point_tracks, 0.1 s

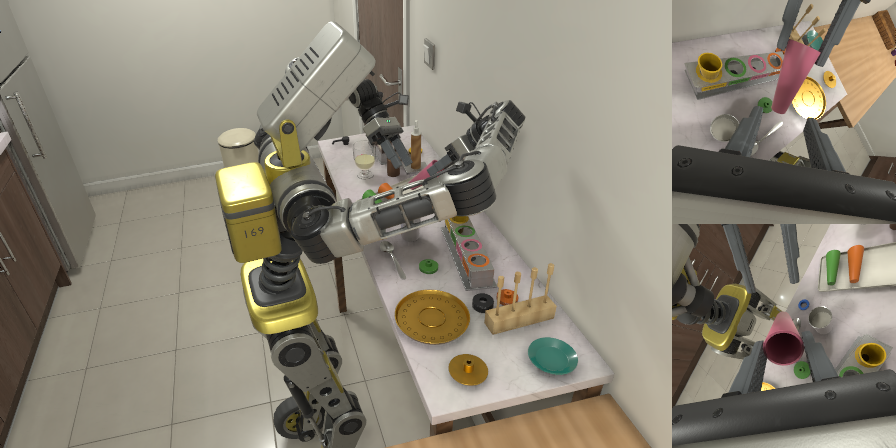R 249 -136 1288, -59 45 67, 62 -28 74, 42. L 169 -158 1345, 48 87 -12, -54 19 -82, 50. Base. Camera 923, -8 -81 -58
0: (474.7, 139.9, 1.208)
1: (430.9, 170.0, 1.266)
2: (442.9, 164.8, 1.311)
10: (378.0, 121.1, 1.360)
11: (394.9, 162.2, 1.317)
12: (406.9, 159.7, 1.374)
base: (0.000, 0.000, 0.000)

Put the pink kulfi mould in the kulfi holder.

0: (478.5, 141.0, 1.204)
1: (440.1, 176.5, 1.266)
2: (451.9, 170.6, 1.306)
10: (373.2, 113.1, 1.360)
11: (393.5, 153.1, 1.321)
12: (401.4, 151.8, 1.383)
